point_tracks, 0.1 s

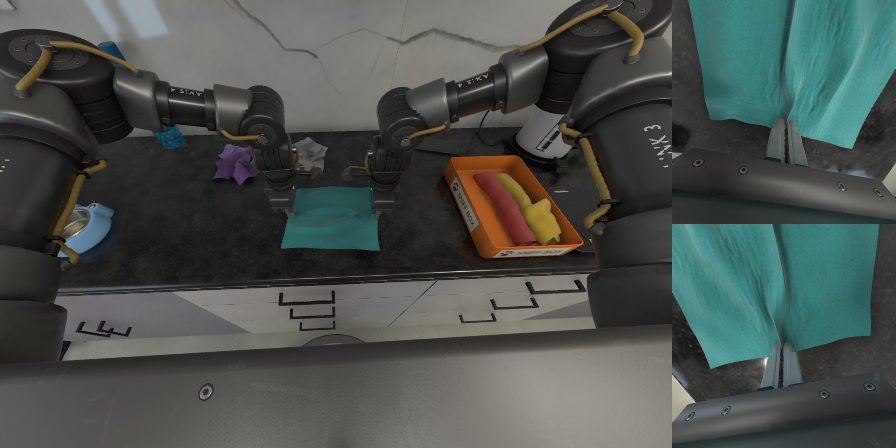R 110 -28 632, -1 56 83, 2 -83 56, 2. L -127 -32 635, 1 56 83, -2 83 -56, 2. Base. Head -3 56. Camera 522, 0 -56 -83
0: (381.6, 183.1, 0.532)
1: (374.3, 216.3, 0.626)
2: (373.6, 209.9, 0.638)
10: (281.6, 181.4, 0.535)
11: (289.8, 214.9, 0.628)
12: (290.9, 208.6, 0.641)
base: (0.000, 0.000, 0.000)
head: (-0.054, 0.979)

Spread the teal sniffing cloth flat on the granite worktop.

0: (381.1, 184.2, 0.537)
1: (374.0, 216.9, 0.631)
2: (373.4, 210.9, 0.643)
10: (281.8, 182.5, 0.540)
11: (289.8, 215.6, 0.633)
12: (290.8, 209.5, 0.646)
